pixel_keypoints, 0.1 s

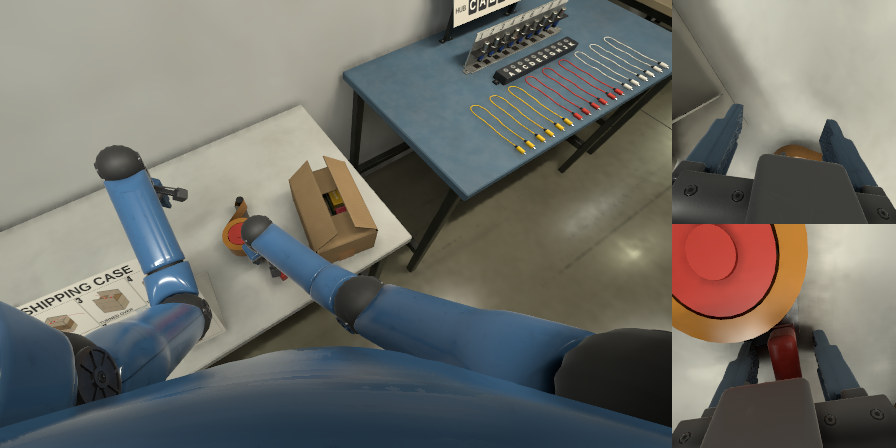R -212 88 927, -13 32 94, 77 -56 30, 57. L -457 -14 787, -19 44 88, 17 -86 47, 80. Base. Head 0 61. Camera 1654, 0 -48 -88

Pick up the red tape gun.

R425527500424548507435537494 L304453501 B500500500 E501500
